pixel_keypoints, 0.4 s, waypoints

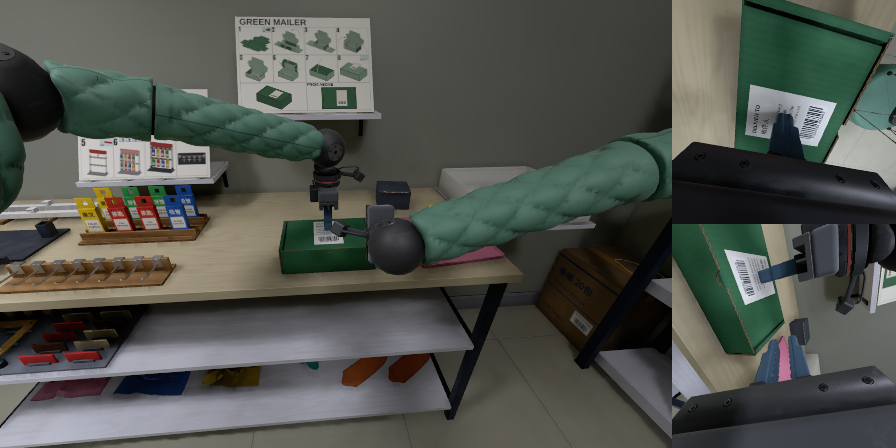R 79 5 631, -7 -14 99, -3 -99 -15, 14. L -22 4 744, 0 87 49, 8 49 -87, 0. Base. Head -5 29. Camera 457, 0 -87 -49

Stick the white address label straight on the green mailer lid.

R595497521574505520574468514 L490444501491509495491502505 B500500500
